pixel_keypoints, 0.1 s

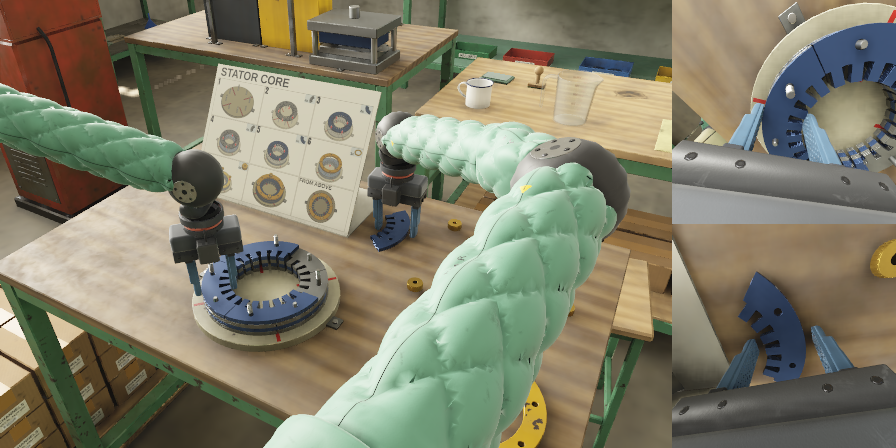R 125 6 1177, 3 83 56, 90 22 -37, 66. L -208 104 977, 3 83 56, 97 -17 20, 49. Base. Camera 677, -3 -83 -56

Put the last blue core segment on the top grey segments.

R560427500545498496572507505 L368502500396583500362594502
